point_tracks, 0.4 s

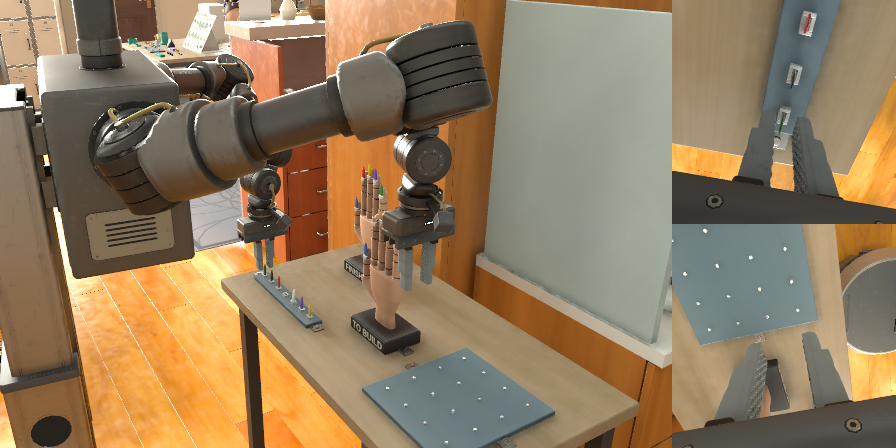R 130 89 1065, 1 92 39, -86 20 -47, 30. L -172 95 1586, 1 92 39, -86 20 -47, 15. Base. Camera 749, -1 -92 -39
0: (418.4, 208.7, 1.018)
1: (427.4, 274.0, 1.076)
2: (402.7, 281.5, 1.053)
10: (261.2, 216.1, 1.539)
11: (257.1, 263.9, 1.578)
12: (270.3, 260.5, 1.594)
base: (0.000, 0.000, 0.000)

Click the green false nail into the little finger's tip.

0: (418.2, 208.8, 1.018)
1: (427.3, 274.1, 1.076)
2: (402.6, 281.6, 1.052)
10: (260.9, 217.3, 1.540)
11: (257.5, 264.9, 1.579)
12: (269.6, 261.7, 1.594)
